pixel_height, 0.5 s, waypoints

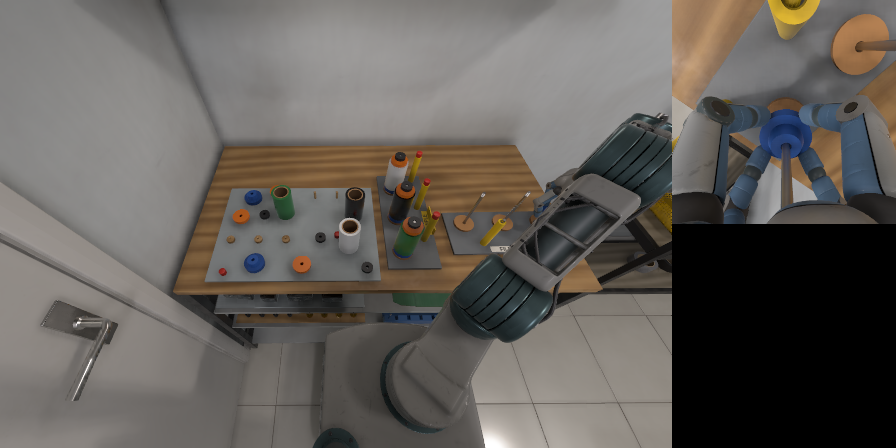R 634 621 473, 0 100 0, 3 0 100, 51, tips 0 -32 157, 35 0 157, 0 37 157, -34 0 157. Base. Head 2 55. Camera 686, 0 82 57, 100 0 0

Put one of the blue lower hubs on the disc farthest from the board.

R553209080499500501530t500483500i516500500m500516500r484500500 B500500500
